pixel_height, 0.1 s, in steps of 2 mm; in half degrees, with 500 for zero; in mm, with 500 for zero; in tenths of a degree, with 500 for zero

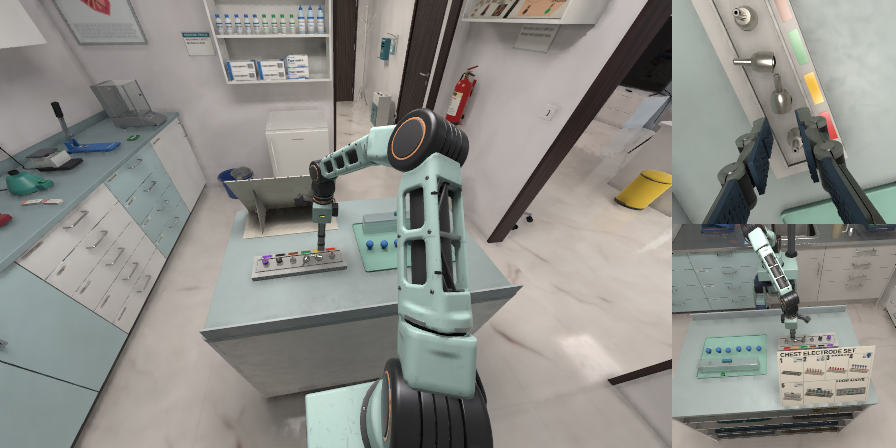R -54 607 556, -7 99 -10, -2 9 100, 26. Base. Camera 1572, 0 68 73, 100 0 0

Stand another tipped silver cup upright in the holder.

R316241483501504481500 B500500500
